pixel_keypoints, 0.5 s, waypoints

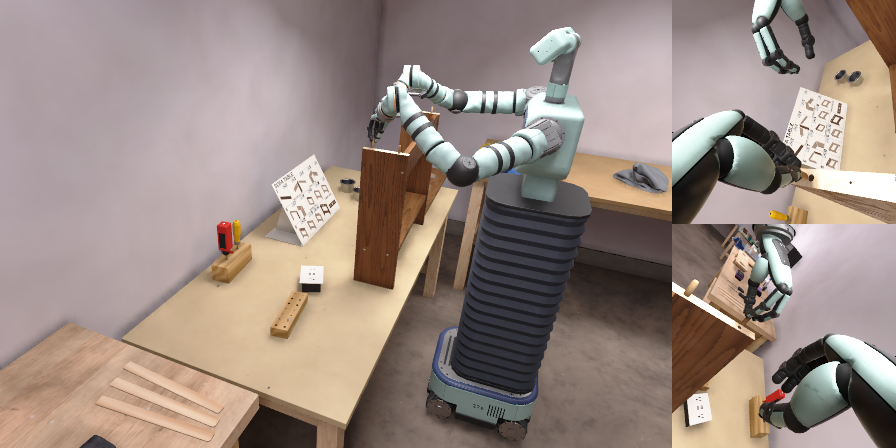R 171 -367 1691, -24 92 30, -71 4 -70, 22, tips 13 22 104, 18 56 105, 3 57 105. L 131 -283 1569, -14 81 56, 39 57 -72, 0, tips 13 -36 104, 18 -43 105, 3 -49 106. Base. Camera 1787, 4 -88 -47

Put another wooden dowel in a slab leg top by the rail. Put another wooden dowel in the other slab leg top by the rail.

R556296501551347504542345499t500499500i500501500m500500500 L545321501t501493497i499504499m501505498 B500500500
